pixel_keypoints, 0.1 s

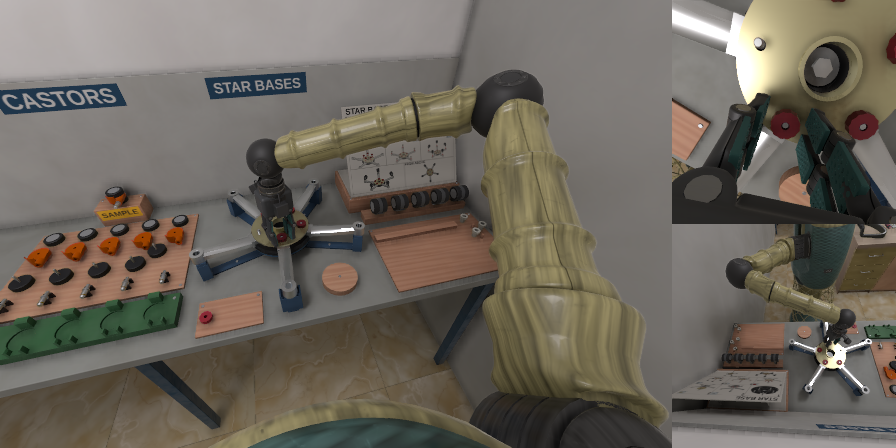R -155 26 761, 0 75 66, 82 -38 42, 40. Base. Head -24 42. Camera 624, 0 -75 -66

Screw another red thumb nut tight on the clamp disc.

R439464507435522504454507508 B500500500 E501500
